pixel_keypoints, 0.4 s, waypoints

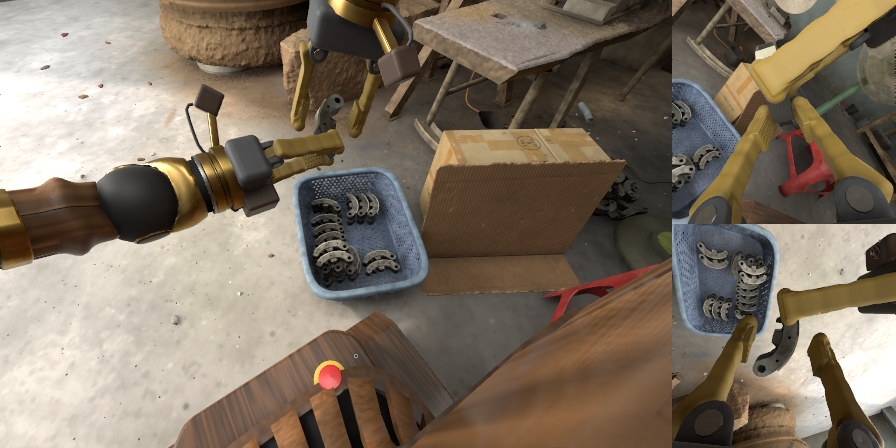R -10 -132 364, -27 56 78, -95 -2 -31, 57. L -13 -93 366, 83 -36 43, 37 -22 -90, 19. Camera 660, 1 -60 -80

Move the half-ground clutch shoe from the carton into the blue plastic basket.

R510182478522350483462332532 L391423506488390539482395490
